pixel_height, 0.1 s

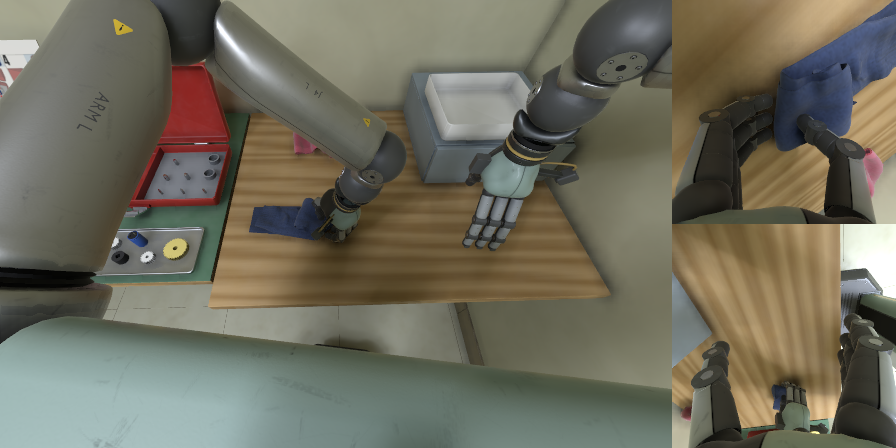R 274 421 297, -1 100 1, -14 1 -99, 126, tips 0 -76 145, 23 74 147, 0 73 147, -23 74 147. L -20 562 353, -27 94 22, -72 -35 61, 28, tips 0 24 145, 23 -21 146, 0 -21 146, -23 -21 146. Base. Camera 585, 0 85 53, 100 0 0

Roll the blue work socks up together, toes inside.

R475208164t500500500i500500500m500500500r500500500 L328223020500500500503t500501500i500497502m500497502r500496502 B500500500
